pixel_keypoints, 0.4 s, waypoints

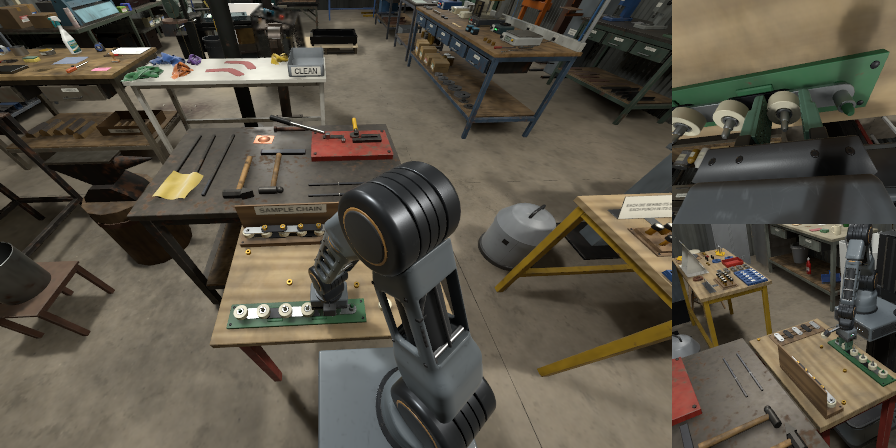R -18 241 707, 0 67 75, 100 -4 3, 36. Base. Camera 724, 0 -66 -75

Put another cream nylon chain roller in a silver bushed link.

R492594499481623499504622500 B500500500
